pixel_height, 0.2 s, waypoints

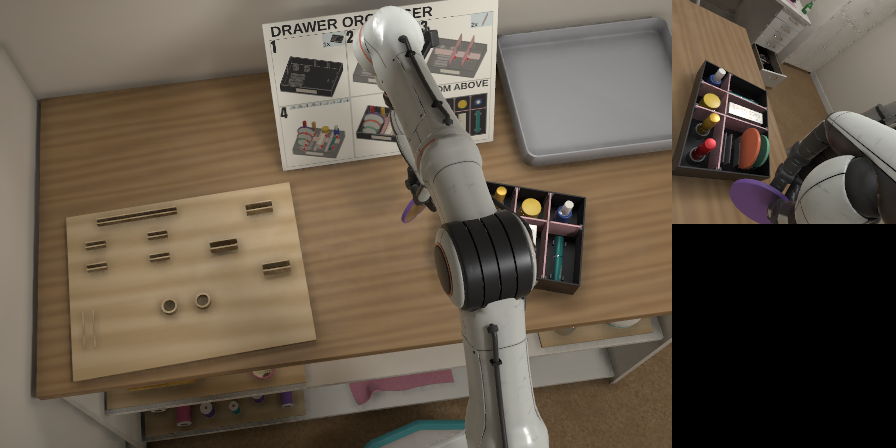R 145 1223 617, -15 98 -14, 75 2 -66, 3, tips 21 56 176, 30 80 177, 6 79 176, -14 57 94, -30 56 85. Base. Camera 1391, 0 91 41, 100 1 0

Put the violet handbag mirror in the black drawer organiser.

R444189167499531500498t500508497i500496498m500496498r500500500l500500500 B500500500
